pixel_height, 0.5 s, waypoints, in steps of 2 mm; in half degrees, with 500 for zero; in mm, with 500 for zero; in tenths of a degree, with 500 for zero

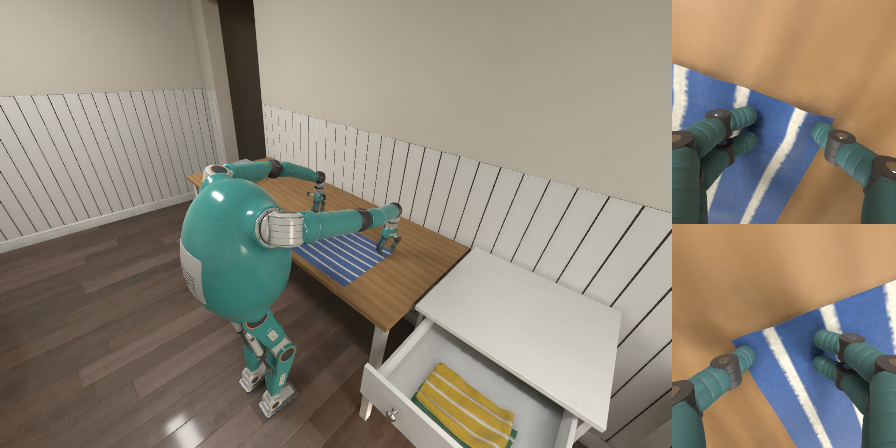R 299 849 1146, -1 100 -1, -89 -1 -45, 47, tips 0 -33 145, 12 32 147, -12 32 147. L -64 849 1500, 0 100 -1, 46 1 89, 44, tips 0 31 146, 12 -30 146, -12 -30 146. Base. Camera 1666, 2 52 85, 100 -5 0

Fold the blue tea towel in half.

R386250407500500501475t500514497i500488498m500489498 L318213407500500500476t500486496i500511498m500511498 B500500500
